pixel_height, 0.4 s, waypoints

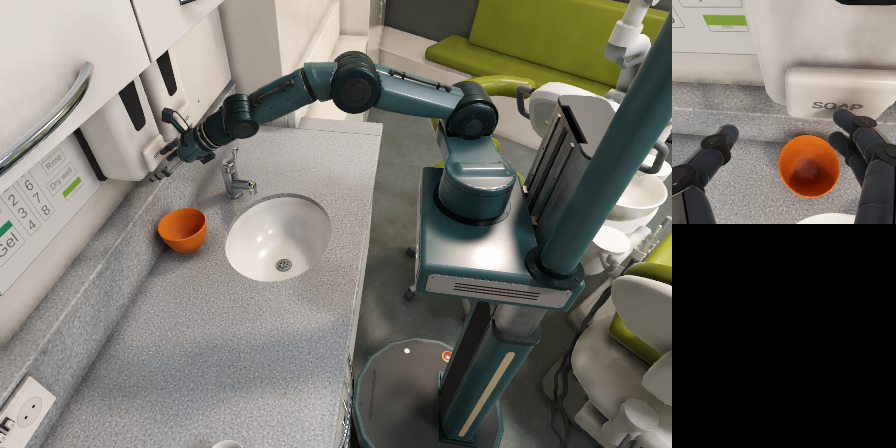R -380 529 719, -85 53 2, 3 1 100, 68, tips 0 -41 123, 10 42 125, -10 40 123. Camera 834, 0 70 71, 100 0 0

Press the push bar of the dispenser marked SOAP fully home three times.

R159164306500499500499i500499499m500500500
